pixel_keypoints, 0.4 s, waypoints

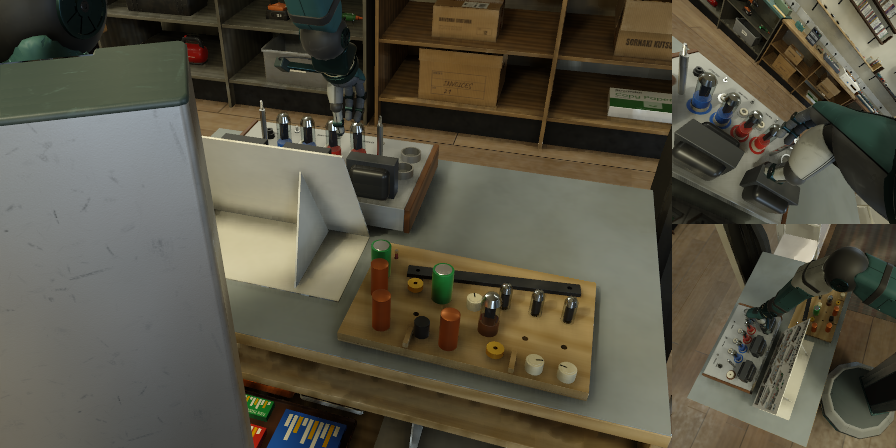R 20 -193 1231, 3 81 59, 41 -55 73, 44, tips 15 18 124, 24 76 125, 6 76 125. Base. Camera 767, -3 -81 -59

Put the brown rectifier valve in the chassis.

R572300423559408427580383428t500500500i500500500m500500500 B500500500
